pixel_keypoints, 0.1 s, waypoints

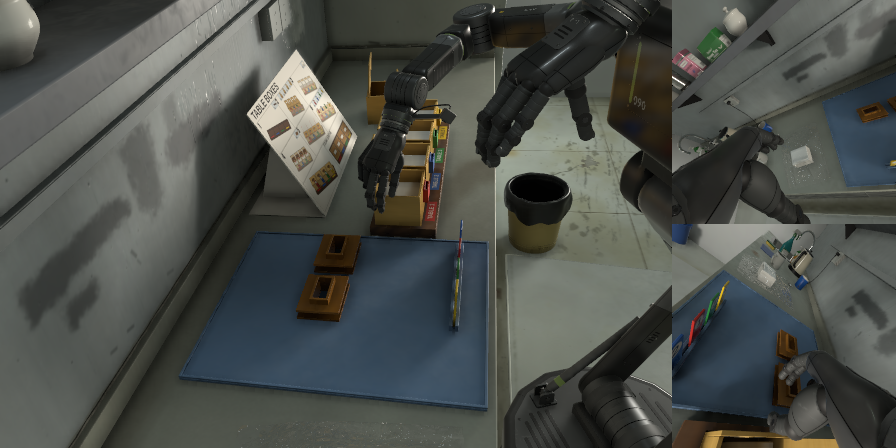R 103 -54 1276, 1 83 56, -52 49 -71, 48, tips 15 18 125, 24 82 125, 6 80 125, -10 40 66, -21 39 60. L 221 -94 680, 9 83 55, 98 -17 10, 96, tips 15 12 123, 21 -106 124, 4 -106 125, -13 -107 122, -28 -104 102. Base. Camera 793, -9 -83 -56

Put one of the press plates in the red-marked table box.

R542392495548464486535475504t500512500i500484500m500484500r500500501l500500500 L708210500747359500648385500 B500500500
